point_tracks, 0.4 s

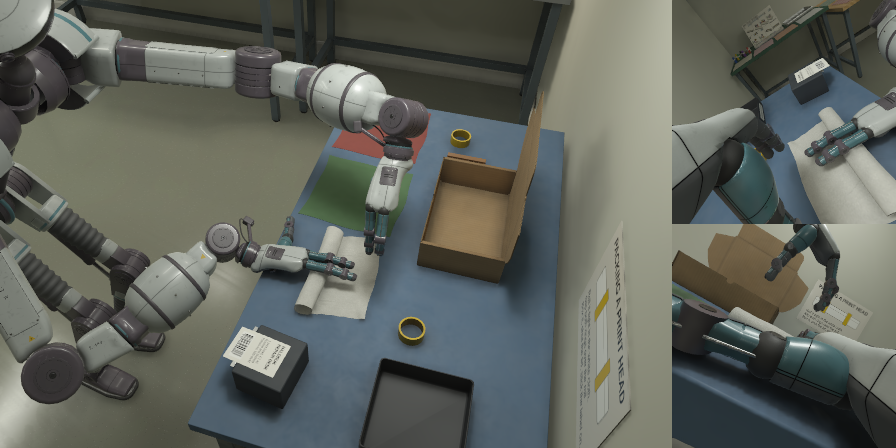R -49 147 1414, 55 63 55, 79 -18 -59, 119, tips 154 1 39, 38 177 119, 6 189 126. L 96 6 1294, 0 69 73, 23 -71 67, 109, tips 21 7 153, 30 -123 155, 6 -123 155. Base. Camera 1939, 0 -68 -74
0: (286.2, 253.4, 1.349)
1: (294.3, 285.5, 1.456)
2: (337.2, 279.1, 1.373)
3: (0.154, 0.001, 0.039)
4: (0.038, 0.177, 0.119)
5: (0.006, 0.189, 0.126)
10: (380.4, 187.2, 1.207)
11: (382.3, 206.1, 1.338)
12: (372.2, 246.8, 1.251)
13: (0.021, 0.007, 0.153)
14: (0.030, -0.123, 0.155)
15: (0.006, -0.123, 0.155)
base: (0.000, 0.000, 0.000)

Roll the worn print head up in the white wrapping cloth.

0: (292.8, 255.2, 1.346)
1: (300.5, 287.3, 1.453)
2: (343.9, 281.0, 1.371)
3: (0.154, 0.001, 0.038)
4: (0.037, 0.177, 0.120)
10: (380.7, 187.2, 1.207)
11: (382.6, 206.2, 1.337)
12: (372.5, 246.8, 1.251)
